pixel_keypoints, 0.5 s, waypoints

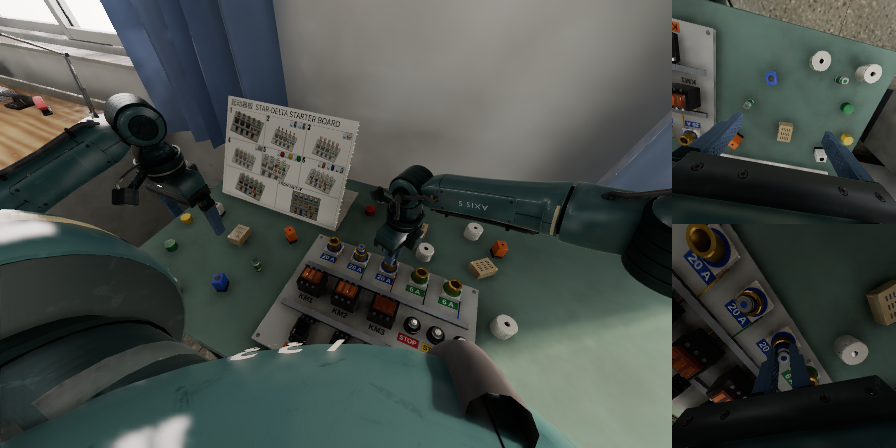R 133 77 586, 0 68 73, 71 -52 48, 16. L -290 -10 514, 1 67 74, -90 -31 29, 110. Base. Head 25 47. Camera 545, 0 -68 -73

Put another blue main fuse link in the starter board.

R564497507548557501560539511 L331420500
